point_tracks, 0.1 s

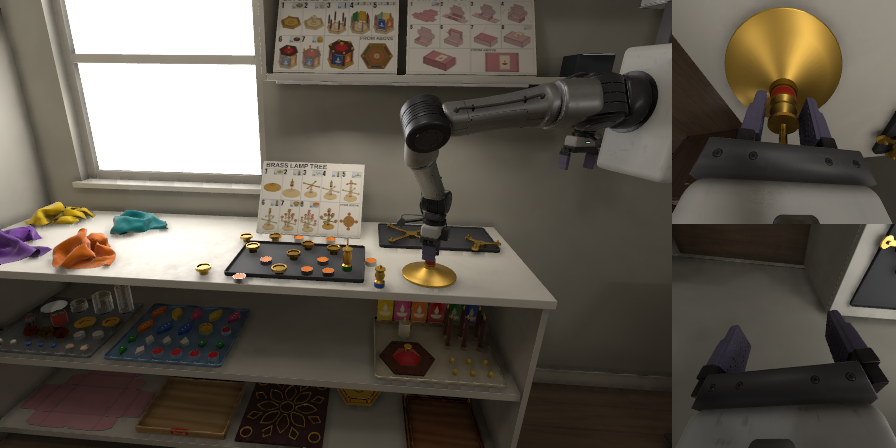R 866 -211 1366, -1 94 35, -98 5 -18, 94. L 297 93 1184, -1 94 35, 48 -30 82, 41. Base. Camera 570, 1 -94 -35
0: (582.9, 130.5, 1.324)
1: (588.6, 164.1, 1.376)
2: (561.1, 164.9, 1.356)
10: (433.8, 216.6, 1.142)
11: (432.5, 249.4, 1.209)
12: (427.0, 256.4, 1.159)
base: (0.000, 0.000, 0.000)

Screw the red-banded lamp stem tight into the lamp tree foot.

0: (582.8, 130.5, 1.325)
1: (588.5, 164.1, 1.376)
2: (561.0, 164.9, 1.356)
10: (434.0, 216.7, 1.142)
11: (427.6, 248.9, 1.212)
12: (432.5, 257.2, 1.154)
